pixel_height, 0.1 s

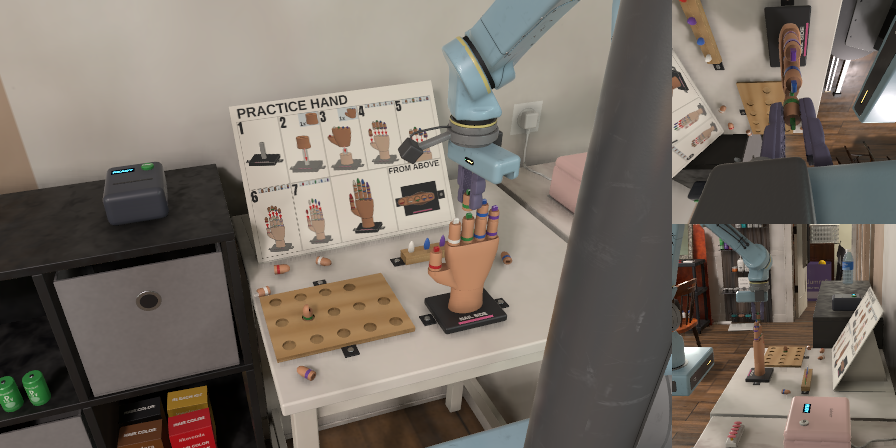R 180 389 726, 1 100 0, 46 0 -89, 15. Base. Camera 608, -2 51 86, 100 3 0

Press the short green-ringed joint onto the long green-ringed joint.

R467196215500509499491 B500500500
